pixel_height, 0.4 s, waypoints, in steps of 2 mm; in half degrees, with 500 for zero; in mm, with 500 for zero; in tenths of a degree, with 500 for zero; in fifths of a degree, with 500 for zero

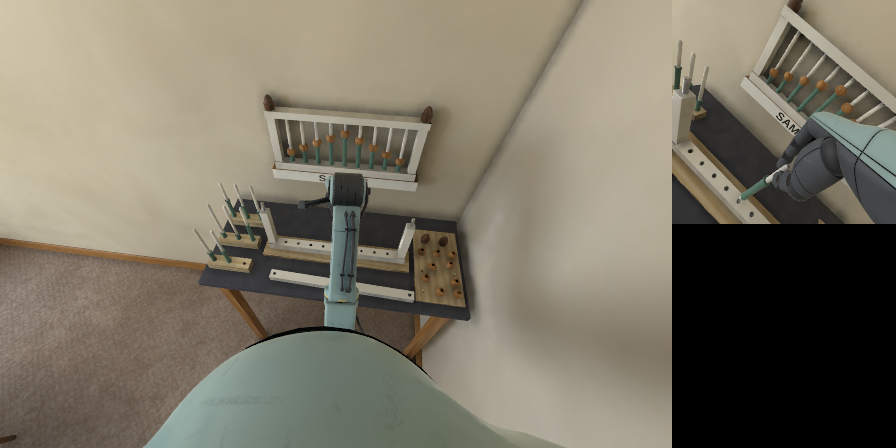R -2 637 541, 0 100 6, -5 -6 100, 0, tips 19 44 148, 22 67 150, 8 54 76, -14 52 68. Base. Head -9 53. Camera 1687, 0 79 61, 100 0 0

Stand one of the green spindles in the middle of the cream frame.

R335210522500500500500t501509498i502490496m500499500r500500500 B500500500 E500500
